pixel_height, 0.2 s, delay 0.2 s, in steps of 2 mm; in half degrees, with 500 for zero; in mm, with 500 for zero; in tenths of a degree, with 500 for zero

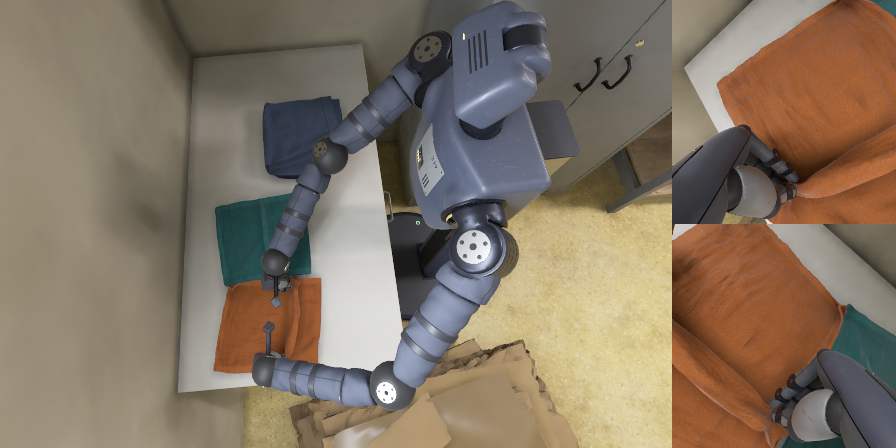R -178 1185 208, 47 88 -2, -88 47 -9, 0, tips 14 40 124, 22 51 126, 4 51 126, -13 47 122, -28 49 109. L -187 1186 -4, 47 88 6, 88 -47 -1, 0, tips 14 -40 124, 22 -53 126, 1 -51 125, -12 -47 122, -28 -49 110. Base. Camera 2025, -2 94 33, 100 2 0

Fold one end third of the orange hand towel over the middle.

R286286423500500501551t502470500i499530499m501531499r500530501l499532500 L280357423500500501551t501531499i499471498m502470500r499468500l500468500 B500500500
